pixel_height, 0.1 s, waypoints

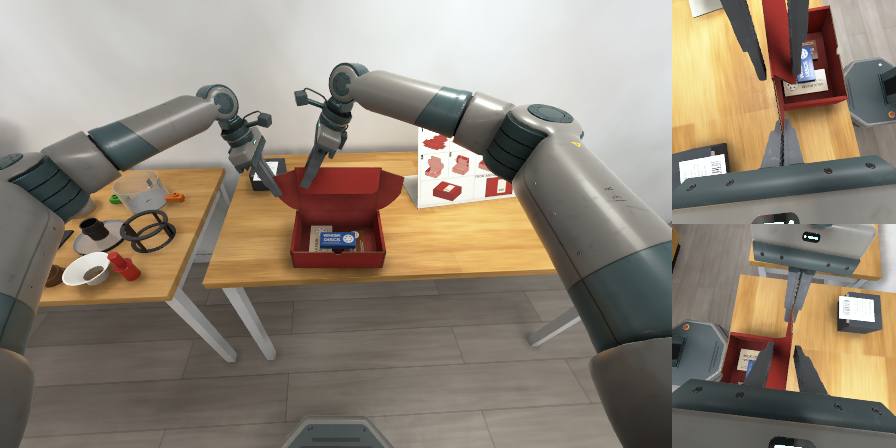R -80 413 564, -42 91 -1, -1 0 100, 37. L -167 462 571, 35 94 0, 0 0 -100, 2. Base. Head 0 46. Camera 616, 0 72 69, 100 0 0

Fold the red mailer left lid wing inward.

R305177202501501500494 L276190153500501500501 B500500500 E495500
